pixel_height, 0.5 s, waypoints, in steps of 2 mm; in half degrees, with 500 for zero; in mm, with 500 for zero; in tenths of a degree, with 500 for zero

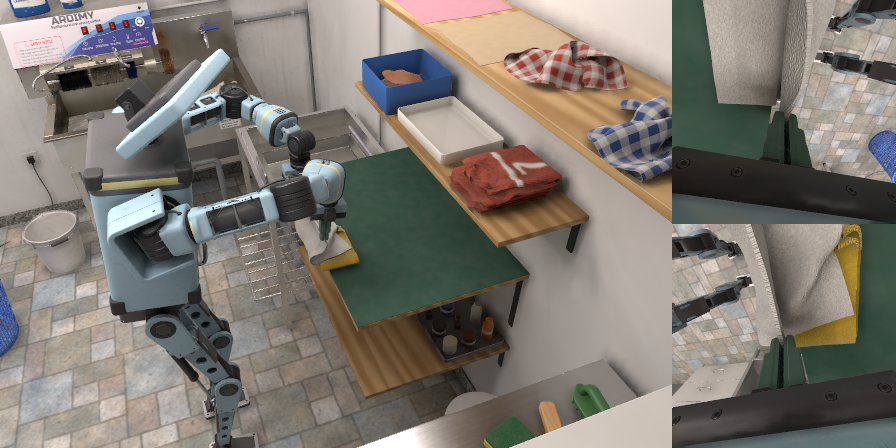R -95 1106 1286, -14 98 -14, 94 18 29, 3. L -192 1132 1533, -15 99 -5, -95 -16 -28, 3. Base. Camera 2092, -3 64 77, 100 5 0

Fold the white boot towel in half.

R331236485501500508501 L301197472498500507497 B500499500
